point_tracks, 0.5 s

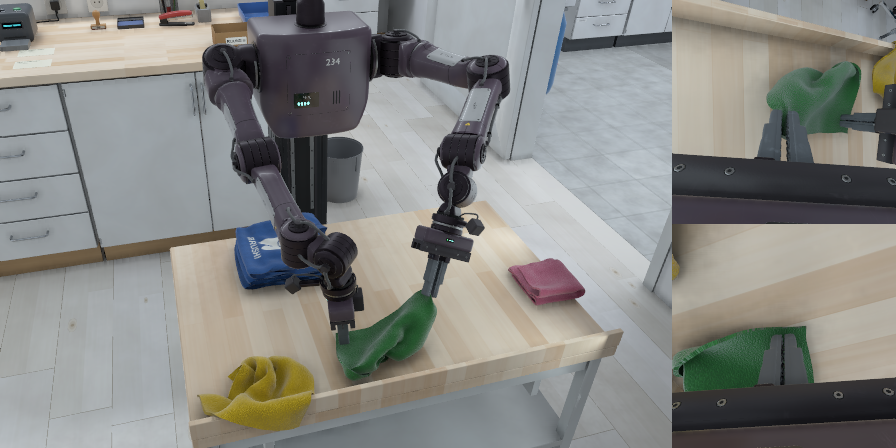R 15 228 1257, 8 82 57, -8 -56 82, 1. L 188 133 1242, -26 97 3, -91 -23 -35, 5. Base. Camera 1713, 2 -82 -56
0: (338.0, 290.6, 1.189)
1: (343.1, 339.4, 1.248)
2: (342.2, 331.9, 1.266)
10: (444.9, 231.3, 1.238)
11: (423.9, 288.2, 1.237)
12: (434.5, 290.6, 1.246)
base: (0.000, 0.000, 0.000)

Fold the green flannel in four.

0: (338.0, 293.2, 1.189)
1: (343.2, 342.5, 1.247)
2: (342.1, 333.5, 1.268)
10: (444.9, 231.6, 1.238)
11: (423.5, 288.3, 1.237)
12: (434.9, 290.9, 1.246)
